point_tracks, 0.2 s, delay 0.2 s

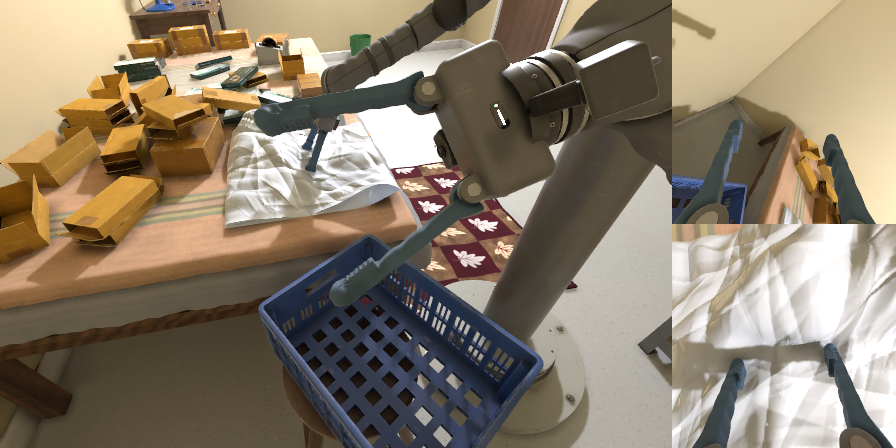R -87 -218 1044, -38 73 57, -15 -66 74, 121. L -20 -15 242, -91 40 8, -40 -92 3, 124. Camera 1134, -4 -74 -67
0: (321.2, 122.1, 0.975)
1: (310.3, 167.2, 0.993)
2: (306.2, 145.2, 1.096)
10: (459.1, 136.8, 0.233)
11: (271.1, 116.8, 0.244)
12: (346.6, 292.1, 0.239)

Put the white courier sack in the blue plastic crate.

0: (321.6, 124.2, 0.980)
1: (310.4, 167.7, 1.002)
2: (306.8, 148.0, 1.094)
10: (458.0, 136.7, 0.233)
11: (270.3, 117.0, 0.245)
12: (345.8, 292.0, 0.240)
